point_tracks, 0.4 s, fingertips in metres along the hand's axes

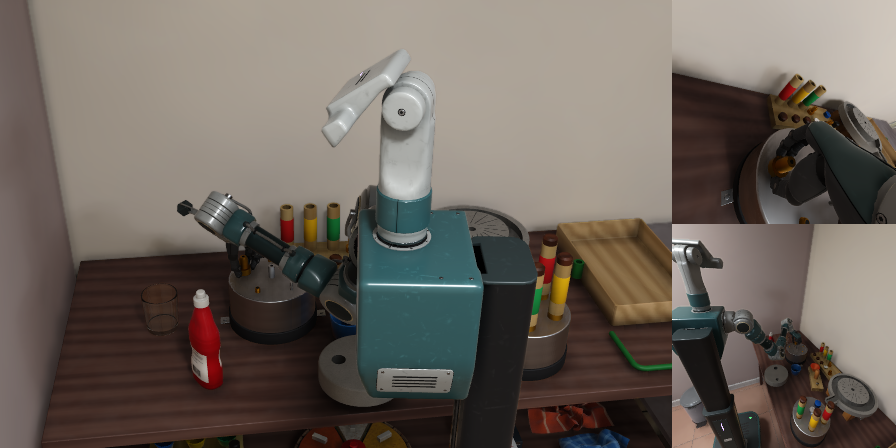R -206 96 1912, -1 86 51, 50 -44 75, 27, tips 14 24 124, 24 68 125, 6 65 125, -10 43 56, -22 42 51. Base. Camera 2010, 1 -86 -51
0: (241.2, 219.8, 1.850)
1: (237.4, 270.7, 1.894)
2: (249.6, 260.6, 1.929)
3 thumb: (0.014, 0.024, 0.124)
4 index: (0.024, 0.068, 0.125)
5 middle: (0.006, 0.065, 0.125)
6 ring: (-0.010, 0.043, 0.056)
7 little: (-0.022, 0.042, 0.051)
base: (0.000, 0.000, 0.000)

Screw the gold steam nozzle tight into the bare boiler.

0: (240.7, 218.4, 1.851)
1: (246.4, 271.4, 1.888)
2: (240.0, 257.5, 1.936)
3 thumb: (0.015, 0.019, 0.124)
4 index: (0.024, 0.074, 0.125)
5 middle: (0.006, 0.075, 0.125)
6 ring: (-0.010, 0.040, 0.061)
7 little: (-0.022, 0.040, 0.056)
